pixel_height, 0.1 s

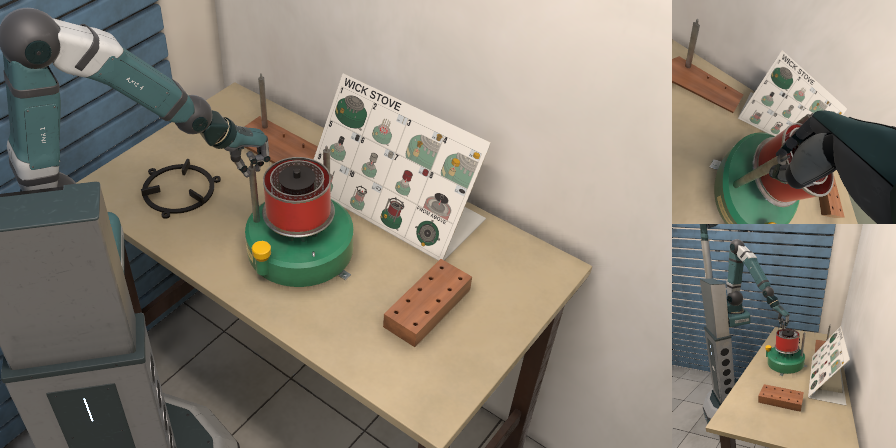R -185 1193 1388, 3 100 1, 86 -4 51, 3, tips 13 33 124, 16 59 125, 7 44 70. Base. Camera 1427, 0 70 71, 100 0 0

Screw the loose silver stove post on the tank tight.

R251168234500500500505t503496500i498505500m500500499 B500500500
